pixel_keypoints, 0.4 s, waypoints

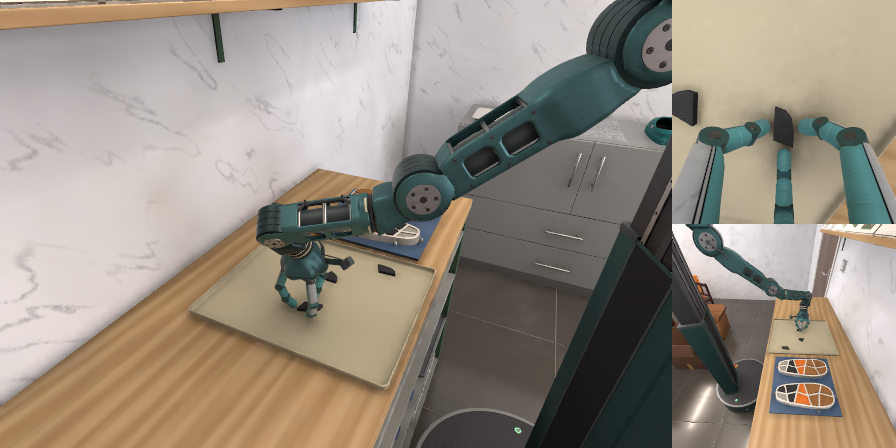R -67 175 880, -1 86 51, -62 39 -68, 39, tips 0 -28 152, 24 14 152, -23 14 152. Base. Camera 622, 1 -86 -51

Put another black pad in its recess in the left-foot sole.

R467552501476609498462627505t500504500i496498500m504498500 B500500500
